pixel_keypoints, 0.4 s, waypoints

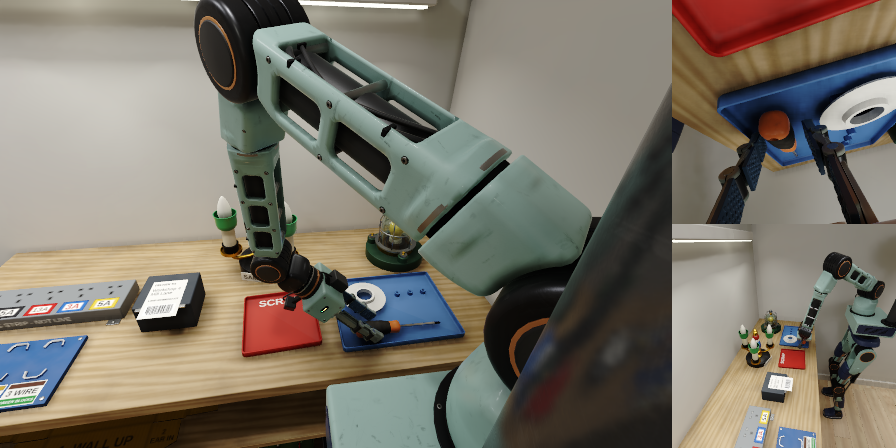R 75 221 700, 68 56 46, -15 -51 84, 50. Base. Camera 580, 2 -86 -51

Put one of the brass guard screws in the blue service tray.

R490575460531626481526606449 B500500500
